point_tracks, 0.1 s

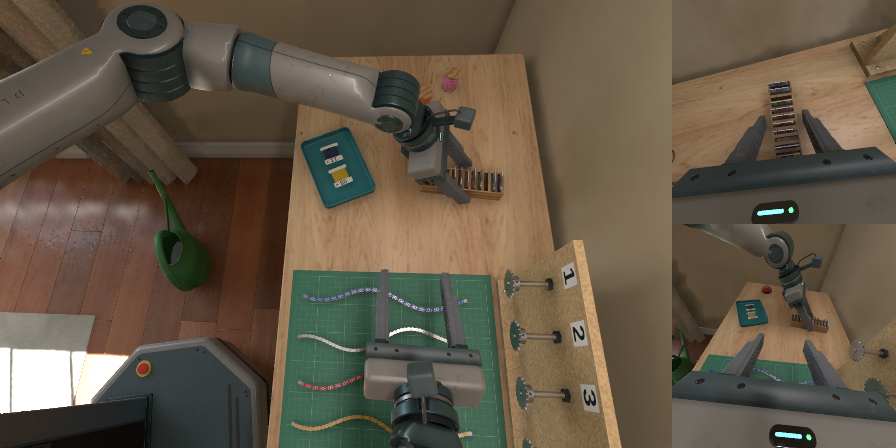R 112 83 559, 10 -63 77, 99 4 -9, 74. L 243 -84 750, 62 36 70, -16 93 -34, 67. Camera 710, -7 -35 -93
0: (419.0, 356.8, 0.467)
1: (380.4, 279.6, 0.563)
2: (447.1, 283.4, 0.555)
10: (434.2, 148.4, 0.666)
11: (461.0, 199.9, 0.735)
12: (463.2, 159.5, 0.765)

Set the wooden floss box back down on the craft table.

0: (418.9, 356.8, 0.467)
1: (380.4, 279.6, 0.563)
2: (447.1, 283.4, 0.555)
10: (433.1, 142.2, 0.651)
11: (460.4, 197.7, 0.718)
12: (462.9, 152.4, 0.751)
